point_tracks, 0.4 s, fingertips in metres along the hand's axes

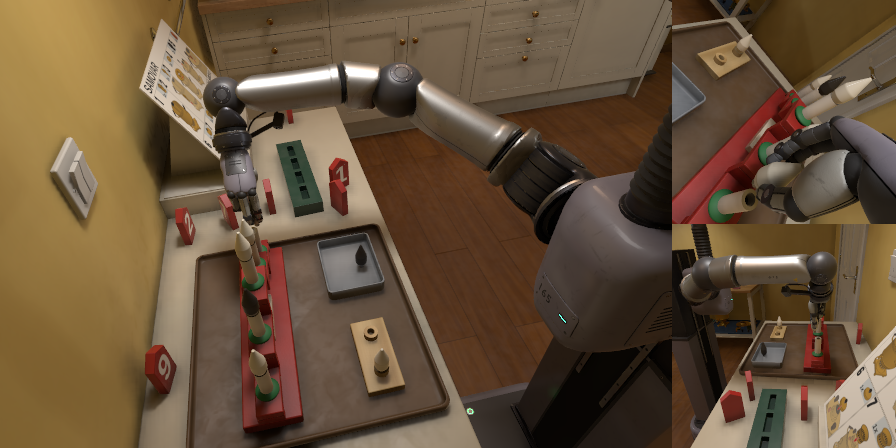R -147 -20 766, 7 72 69, 16 67 -73, 16, tips 12 25 104, 20 53 106, 5 54 105, -8 36 47. Base. Camera 666, -6 -73 -68
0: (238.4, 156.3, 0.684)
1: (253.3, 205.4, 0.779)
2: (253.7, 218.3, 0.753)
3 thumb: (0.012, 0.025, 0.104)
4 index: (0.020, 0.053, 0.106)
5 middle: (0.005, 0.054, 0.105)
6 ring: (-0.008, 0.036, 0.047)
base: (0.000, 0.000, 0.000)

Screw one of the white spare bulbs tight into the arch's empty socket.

0: (231.6, 158.7, 0.693)
1: (246.7, 209.6, 0.782)
2: (246.9, 217.1, 0.767)
3 thumb: (0.013, 0.039, 0.100)
4 index: (0.019, 0.045, 0.103)
5 middle: (0.005, 0.048, 0.103)
